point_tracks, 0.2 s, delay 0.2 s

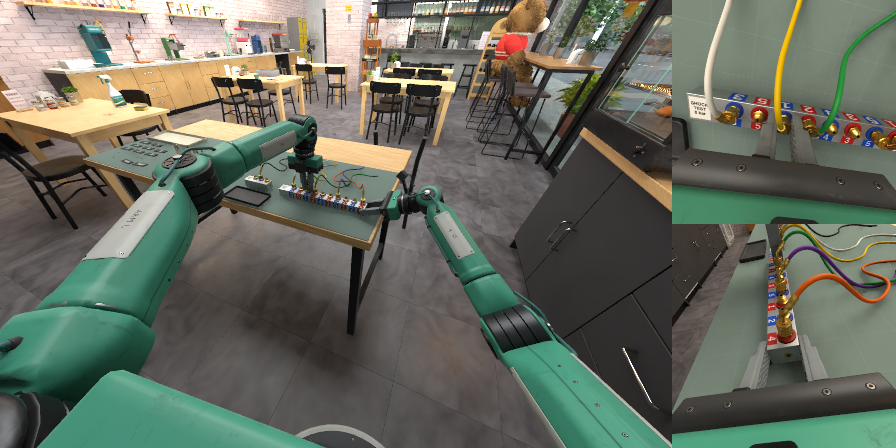R 100 -54 767, -86 7 51, 38 -59 71, 35. L -103 -134 818, 0 77 64, 93 24 -29, 15. Camera 471, 0 -77 -64
0: (399.3, 203.4, 0.706)
1: (361.8, 211.7, 0.748)
2: (366.4, 203.1, 0.787)
10: (303.8, 154.5, 0.742)
11: (311.2, 187.1, 0.813)
12: (302.7, 185.3, 0.823)

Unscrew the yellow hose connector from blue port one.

0: (399.2, 203.4, 0.706)
1: (362.2, 210.9, 0.752)
2: (365.9, 203.9, 0.783)
10: (304.0, 154.5, 0.742)
11: (313.5, 184.9, 0.826)
12: (300.4, 187.7, 0.811)
